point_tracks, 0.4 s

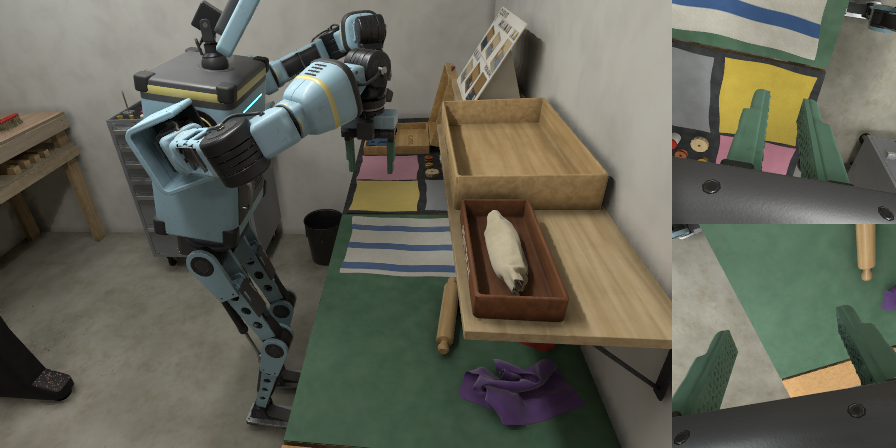R 76 -126 989, 8 85 52, 96 8 -28, 74. L 109 -353 1341, 9 85 52, -98 -2 19, 22. Base. Camera 833, -8 -85 -52
0: (367.8, 111.3, 0.927)
1: (349.3, 164.3, 1.002)
2: (391.4, 166.4, 0.975)
10: (370.0, 61.5, 1.278)
11: (364.8, 103.7, 1.345)
12: (378.9, 103.3, 1.337)
base: (0.000, 0.000, 0.000)

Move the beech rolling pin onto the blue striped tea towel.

0: (367.6, 111.5, 0.926)
1: (349.1, 164.4, 1.001)
2: (391.3, 166.5, 0.975)
10: (369.8, 61.5, 1.277)
11: (364.7, 103.7, 1.344)
12: (378.8, 103.3, 1.336)
base: (-0.005, 0.024, 0.000)
